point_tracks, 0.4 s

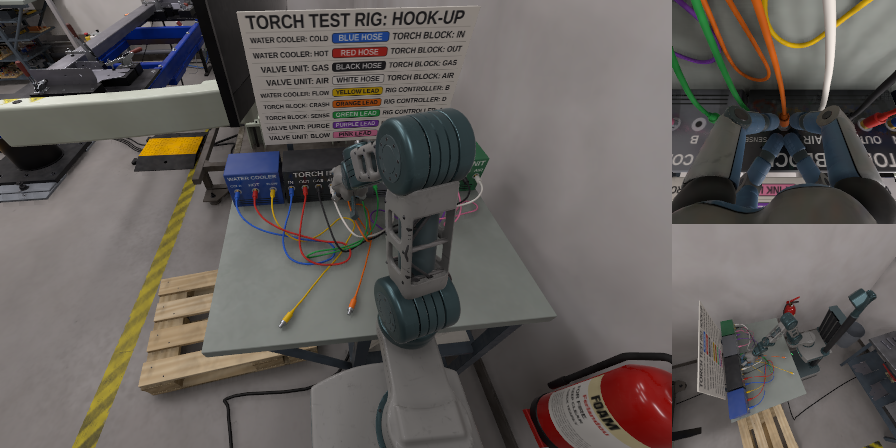R 34 -124 900, -7 -3 100, -76 -65 -7, 15, tips 0 -22 156, 23 0 157, 0 12 152, -13 0 152. Base. Head -6 49. Camera 687, 0 -66 -75
0: (350.1, 179.7, 0.780)
1: (349.6, 187.9, 0.901)
2: (341.3, 180.6, 0.898)
3: (0.000, -0.022, 0.156)
4: (0.023, 0.000, 0.157)
5: (0.000, 0.012, 0.152)
6: (-0.013, 0.000, 0.152)
base: (0.000, 0.000, 0.000)
head: (-0.100, 0.849)

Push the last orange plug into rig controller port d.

0: (353.9, 175.5, 0.708)
1: (354.5, 190.6, 0.828)
2: (339.4, 183.1, 0.826)
3: (0.000, -0.025, 0.156)
4: (0.026, 0.000, 0.157)
5: (0.000, 0.024, 0.156)
6: (-0.023, 0.000, 0.156)
head: (-0.101, 0.849)
